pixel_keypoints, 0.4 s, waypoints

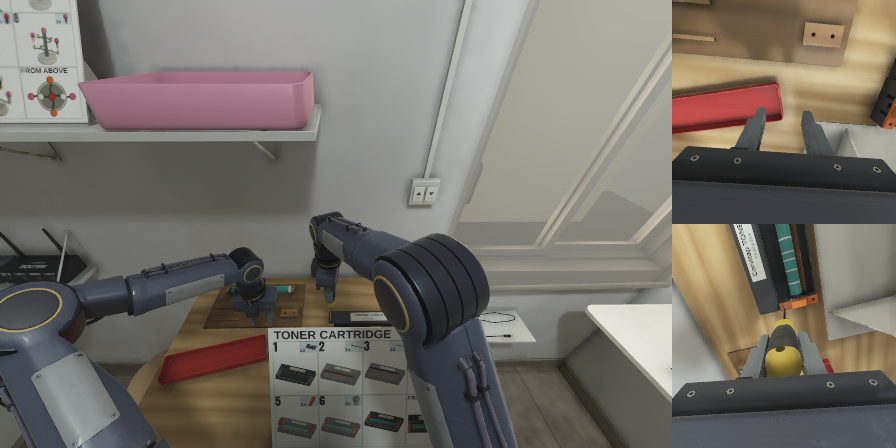R -17 190 675, 0 81 59, -15 58 -80, 32. L -214 278 700, 0 81 59, 100 -1 1, 42. Base. Camera 765, 0 -81 -59

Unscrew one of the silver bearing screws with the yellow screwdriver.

R492557506494598487492606525 L417602500 B500500500
